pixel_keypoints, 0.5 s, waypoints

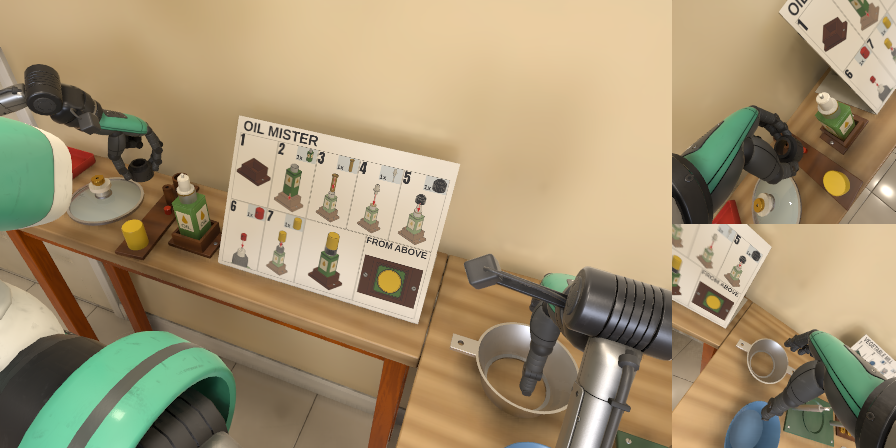R 235 140 538, -3 74 68, 43 -60 67, 96, tips 15 -12 123, 21 106 124, 4 106 125, -13 107 122, -28 104 102. L -386 -112 906, -2 74 68, -69 48 -54, 37, tips 15 -18 124, 24 -69 125, 6 -70 125, -10 -43 56, -22 -42 51. Base. Camera 705, 3 -74 -68

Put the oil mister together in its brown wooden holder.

R735575500 L295294441305391447320375446t502480496i499509498m499508497r500500500l500500500 B500500500
